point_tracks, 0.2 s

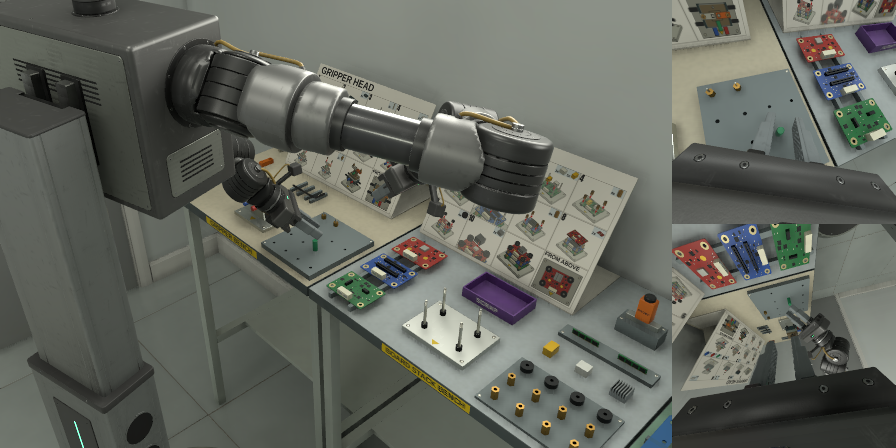R 95 -63 1321, -45 31 84, -75 37 -54, 21. L -48 12 1531, 70 50 51, 21 54 -82, 25. Base. Camera 1774, -1 -84 -54
0: (417.0, 167.7, 1.221)
1: (390.7, 187.1, 1.332)
2: (375.7, 194.4, 1.310)
10: (274.6, 201.1, 1.470)
11: (315.7, 233.9, 1.512)
12: (312.1, 223.1, 1.549)
base: (0.000, 0.000, 0.000)

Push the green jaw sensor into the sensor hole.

0: (416.9, 167.7, 1.221)
1: (390.6, 187.1, 1.332)
2: (375.6, 194.4, 1.310)
10: (274.6, 202.4, 1.471)
11: (315.7, 235.1, 1.514)
12: (312.0, 224.3, 1.551)
